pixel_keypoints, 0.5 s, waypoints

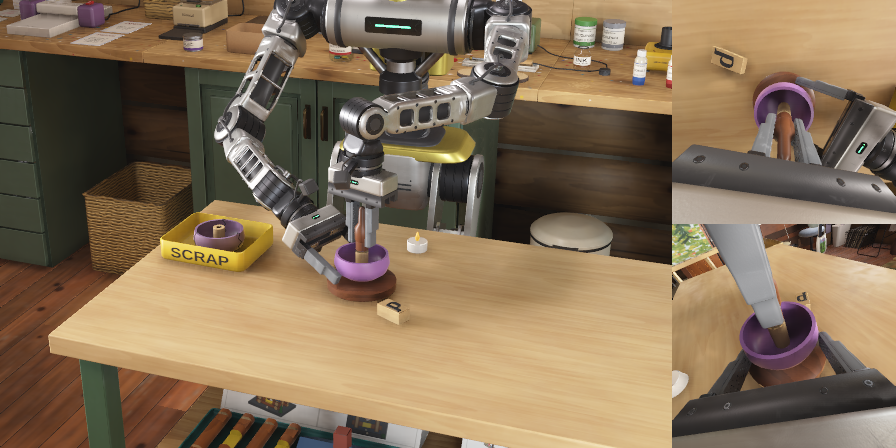R 29 72 1769, 68 63 -37, -66 30 -69, 92. L 44 22 1735, 0 92 40, -79 -25 57, 25. Camera 815, 0 -92 -40

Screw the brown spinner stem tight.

R470501502536552503495585503 L527420501510510504541525497
